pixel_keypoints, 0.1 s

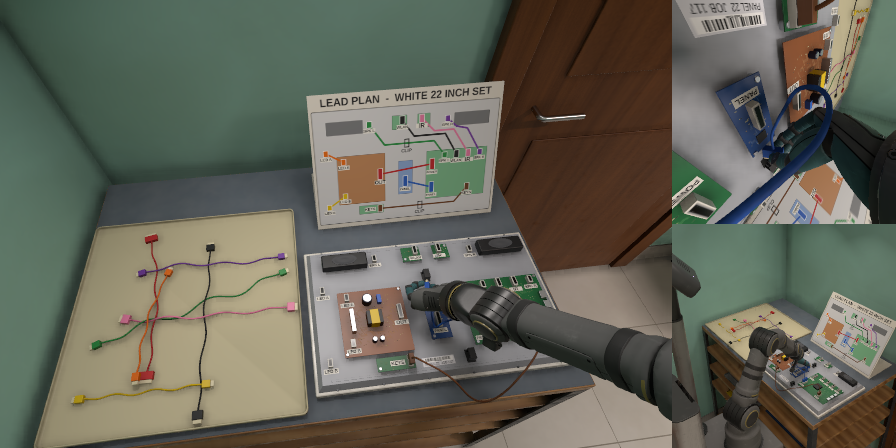R 181 128 783, 23 -17 96, -95 16 26, 6, tips 13 29 104, 18 46 105, 3 49 105. Base. Camera 1601, 0 -59 -81

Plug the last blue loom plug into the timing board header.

R593605480597589487587591484t501507498i500496499m500498499 B500500500
